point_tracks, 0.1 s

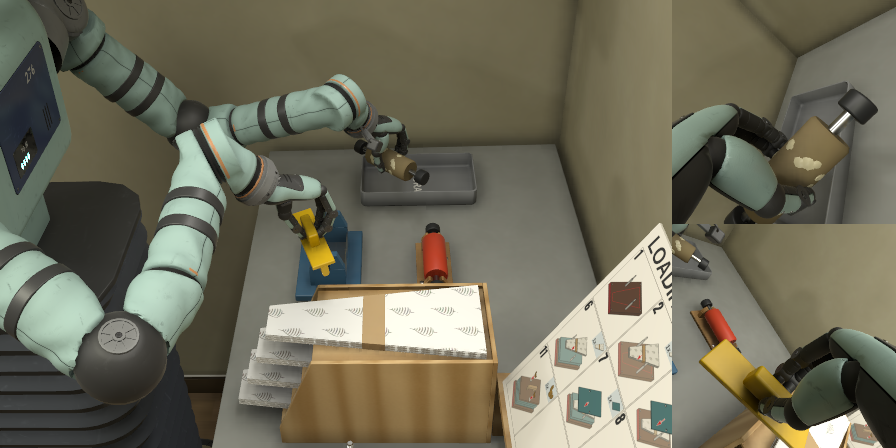R -35 7 1121, 18 74 65, 93 -33 12, 9, tips 14 28 104, 18 49 105, 4 50 105. L 99 -115 1475, 10 73 68, -70 54 -47, 33, tips 13 -16 105, 17 -62 105, 3 -62 105. Base. Camera 952, -6 -78 -63
0: (290.9, 159.7, 1.043)
1: (299.5, 231.8, 1.119)
2: (319.2, 224.8, 1.123)
3: (0.014, 0.028, 0.104)
4: (0.018, 0.049, 0.105)
5: (0.004, 0.050, 0.105)
10: (385.5, 105.1, 1.394)
11: (379.7, 167.1, 1.462)
12: (399.4, 152.4, 1.487)
13: (0.013, -0.016, 0.105)
14: (0.017, -0.062, 0.105)
15: (0.003, -0.062, 0.105)
base: (0.000, 0.000, 0.000)

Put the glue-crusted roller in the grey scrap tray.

0: (290.7, 159.7, 1.043)
1: (302.5, 230.8, 1.120)
2: (316.1, 226.0, 1.122)
3: (0.016, 0.043, 0.099)
4: (0.017, 0.040, 0.102)
5: (0.004, 0.044, 0.102)
10: (395.9, 99.1, 1.415)
11: (394.4, 158.3, 1.488)
12: (405.8, 146.5, 1.508)
13: (0.015, -0.043, 0.096)
14: (0.017, -0.044, 0.100)
15: (0.004, -0.052, 0.102)
